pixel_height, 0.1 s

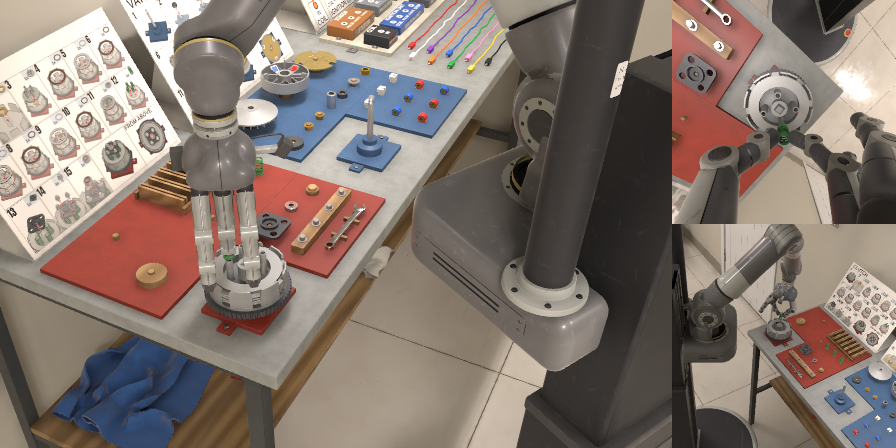R -154 720 894, 1 100 -6, 16 -7 -98, 10, tips 0 -18 176, 30 95 176, 0 16 178, -30 95 176. Base. Camera 862, 0 61 79, 100 -1 0

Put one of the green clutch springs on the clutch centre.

R226237139500500500490t500518492i500500500m500472486r500501500 B500500500
